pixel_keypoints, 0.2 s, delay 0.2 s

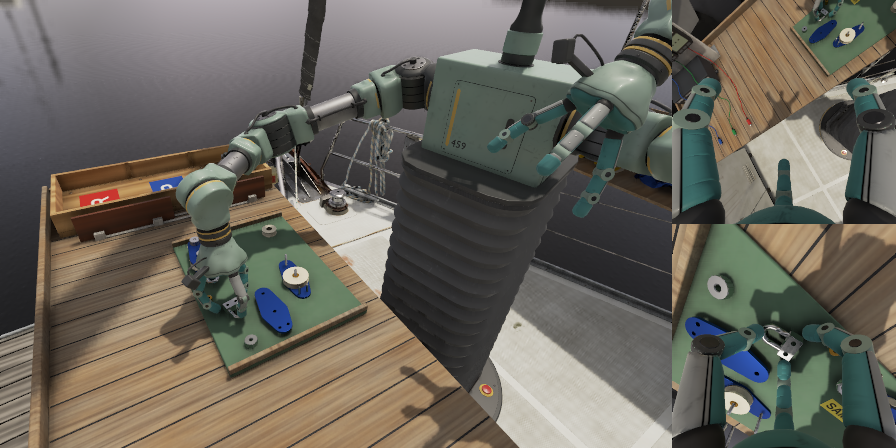R -211 162 760, 8 89 44, -67 -28 69, 51, tips 0 -34 147, 28 16 146, -29 17 147. L 269 -68 488, -60 75 29, -40 -59 70, 142, tips 0 82 147, 71 -41 147, -71 -41 147. Base. Camera 1465, 5 -82 -57

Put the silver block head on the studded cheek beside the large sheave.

R384543501404627505390608497t500507500i498499501m505497500 L776306500 B500500500
